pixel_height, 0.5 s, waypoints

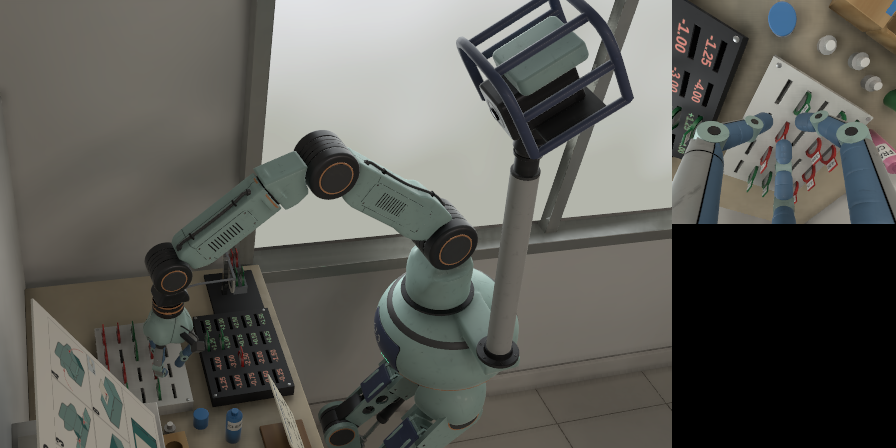R -181 1286 1190, 0 100 0, -95 0 -30, 27, tips 0 -21 146, 18 11 146, -18 10 147. Base. Camera 1383, 8 60 80, 99 -12 0

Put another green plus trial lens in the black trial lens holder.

R157374085499500501501t500500500i500500500m500501500 B500500500
